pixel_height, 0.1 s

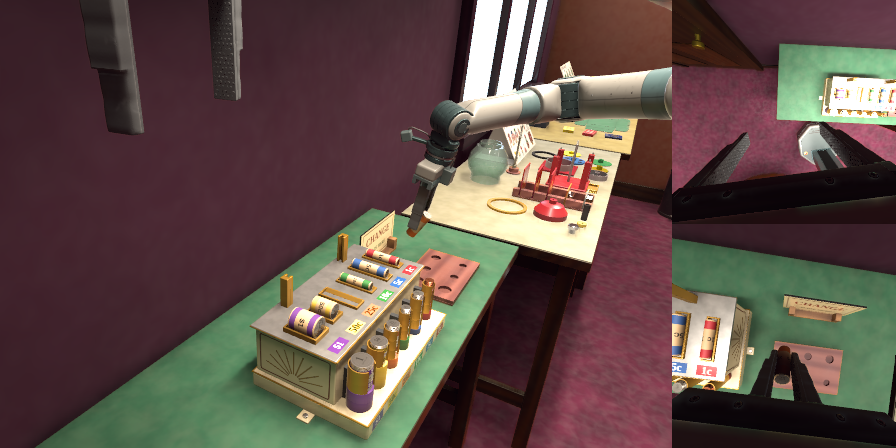R 214 501 1094, -17 98 11, 52 -1 86, 24. L -123 88 417, 0 100 0, 34 0 94, 128. Base. Camera 673, 2 43 90, 100 -4 0

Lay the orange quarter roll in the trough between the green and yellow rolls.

R404223192510500519490 L182098585500500500500 B500500500
